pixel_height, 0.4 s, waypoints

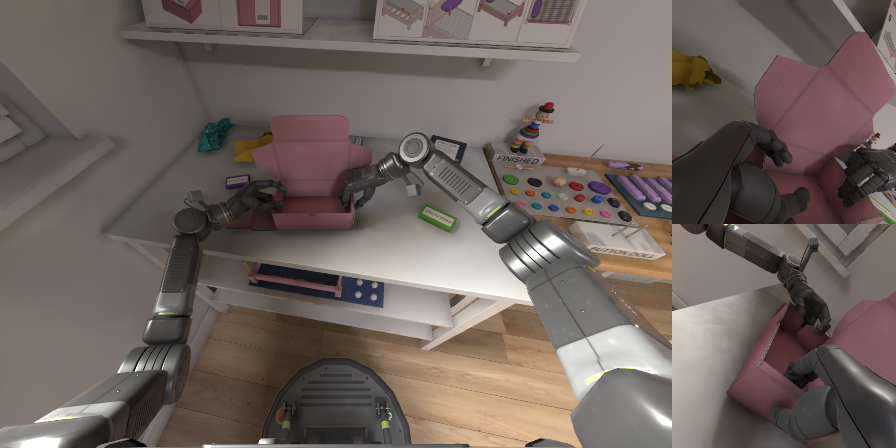R 45 474 435, -19 98 4, -98 -19 -2, 4, tips 15 37 124, 24 56 125, 6 56 125, -10 44 56, -22 42 51. L -152 449 439, 98 21 2, -1 12 -99, 35, tips 25 -25 124, 23 -73 125, 10 -77 125, -10 -41 60, -21 -40 55. Base. Head 0 46. Camera 516, 0 79 61, 100 0 0

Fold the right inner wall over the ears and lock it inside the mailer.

R353213012489500498496t503525489i498488495m499487493r500499501l501499501 L283201054497500500506t490505500i500498500m496501500r500500502l501500502 B500500500 E502500
